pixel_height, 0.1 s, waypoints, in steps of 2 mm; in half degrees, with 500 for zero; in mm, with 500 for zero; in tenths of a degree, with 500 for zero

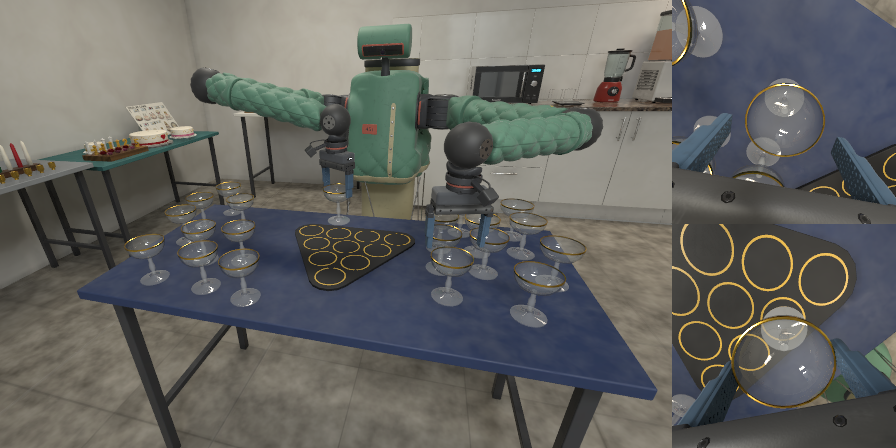R -5 343 998, 1 100 0, -66 0 75, 91. L 249 351 656, 0 100 0, -100 0 1, 102. Base. Camera 1220, -1 42 91, 100 3 0

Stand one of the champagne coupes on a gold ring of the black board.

R337189439499500499496 L454240435500501500500 B500500500
